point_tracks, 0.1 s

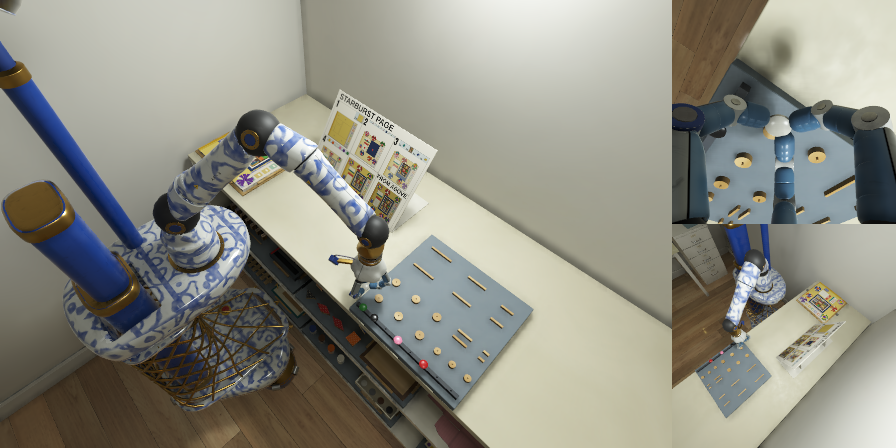R 84 174 1034, 1 62 78, 63 -61 48, 17, tips 0 -22 132, 11 7 132, -12 8 133. Base. Camera 983, 0 -62 -79
0: (367.9, 262.3, 0.940)
1: (361.2, 290.3, 1.025)
2: (369.1, 281.0, 1.043)
3: (0.000, -0.022, 0.132)
4: (0.011, 0.007, 0.132)
5: (-0.012, 0.008, 0.133)
base: (0.000, 0.000, 0.000)

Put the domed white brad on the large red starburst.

0: (358.4, 246.0, 0.970)
1: (353.9, 272.6, 1.059)
2: (358.2, 267.2, 1.070)
3: (0.000, -0.019, 0.131)
4: (0.009, 0.005, 0.130)
5: (-0.010, 0.006, 0.131)
